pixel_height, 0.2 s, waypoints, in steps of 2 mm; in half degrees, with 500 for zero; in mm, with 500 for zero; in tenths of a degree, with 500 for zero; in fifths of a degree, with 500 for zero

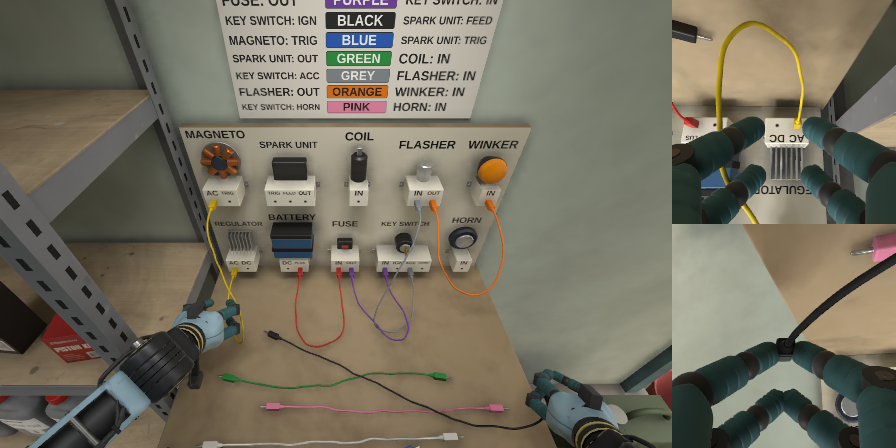R 383 593 243, 21 62 76, -97 0 26, 6, tips 18 -10 130, 19 12 130, -19 5 130, -19 -5 130. L -237 562 374, 0 62 79, -100 0 0, 23, tips 19 19 131, 19 -20 131, -19 -20 131, -19 20 131. Base. Head 0 41. Camera 1501, 0 66 76, 100 0 0

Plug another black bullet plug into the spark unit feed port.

R550385454500500500494t500516492i500473485m500475484r500525484 L214324469501499500499t500500500i500499500m500500500r500501500 B500500500 E500500
